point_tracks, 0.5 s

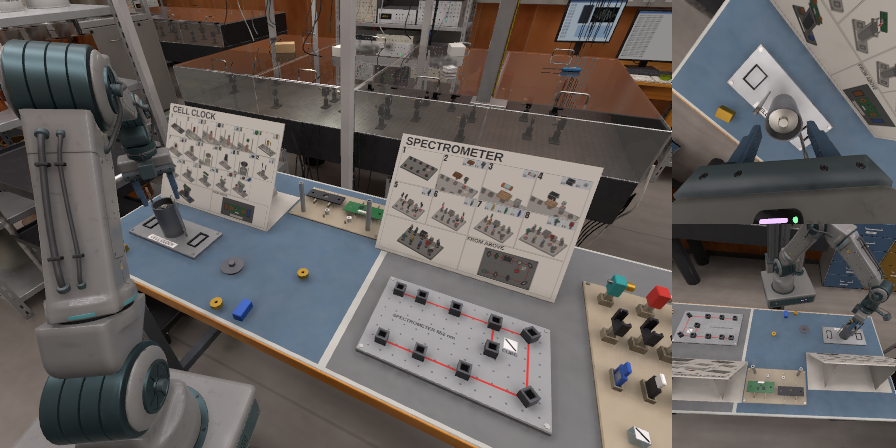R -455 -69 847, 2 79 62, 90 -28 34, 65. Base. Camera 595, -1 -78 -62
0: (142.1, 153.8, 0.773)
1: (141.8, 200.5, 0.833)
2: (177.0, 192.1, 0.861)
base: (0.000, 0.000, 0.000)

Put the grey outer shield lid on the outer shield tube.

0: (152.7, 147.1, 0.722)
1: (159.0, 195.5, 0.788)
2: (181.6, 190.2, 0.805)
